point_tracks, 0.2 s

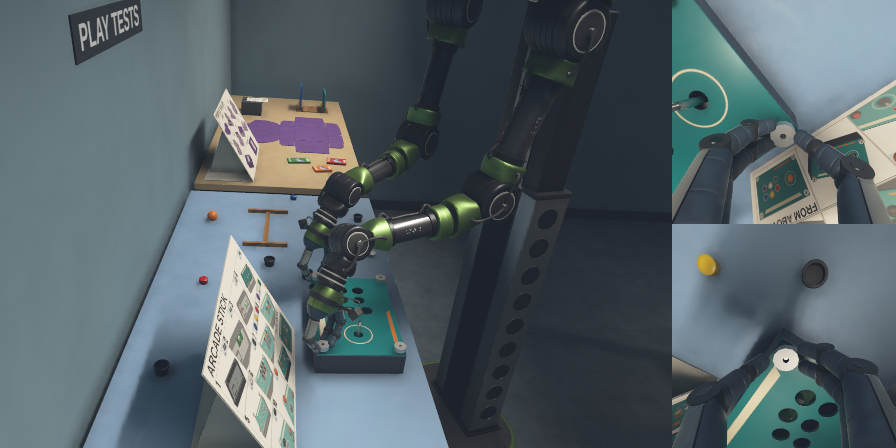R -51 130 1351, -8 88 46, 73 -26 63, 30, tips 0 -24 145, 12 23 146, -12 23 147. L -29 257 1112, -7 88 47, -62 33 -71, 19, tips 0 19 145, 12 -16 147, -12 -17 146. Base. Camera 820, 8 -88 -46
0: (318.7, 232.3, 1.295)
1: (308.3, 275.3, 1.335)
2: (322.6, 269.2, 1.367)
3: (0.000, -0.024, 0.145)
4: (0.012, 0.023, 0.146)
5: (-0.012, 0.023, 0.147)
10: (324.9, 296.5, 1.056)
11: (315.9, 346.0, 1.099)
12: (327.2, 337.1, 1.126)
13: (0.000, 0.019, 0.145)
14: (0.012, -0.016, 0.147)
15: (-0.012, -0.017, 0.146)
base: (0.000, 0.000, 0.000)

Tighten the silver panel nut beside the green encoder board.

0: (318.7, 232.3, 1.296)
1: (308.3, 275.4, 1.335)
2: (322.7, 269.2, 1.367)
3: (0.000, -0.025, 0.146)
10: (325.6, 295.9, 1.056)
11: (316.3, 342.9, 1.105)
12: (325.5, 339.5, 1.118)
13: (0.000, 0.008, 0.141)
14: (0.012, -0.009, 0.144)
15: (-0.012, -0.010, 0.144)
